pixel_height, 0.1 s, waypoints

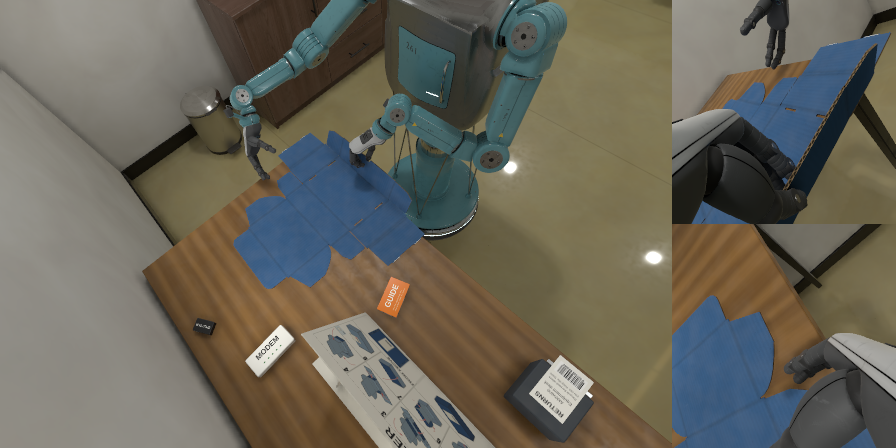R -344 870 697, 65 21 -73, -49 85 -20, 96, tips 15 -12 123, 21 106 124, 4 106 125. L -43 906 701, -4 100 -1, 96 4 26, 2, tips 16 -36 124, 22 -55 126, 4 -50 123. Base. Camera 960, -12 88 46, 99 14 0

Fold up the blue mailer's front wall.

R268164085499499500500t500500500i500500500m500500500 L361156077500499499498t501488496i498514494m500499501 B500500500
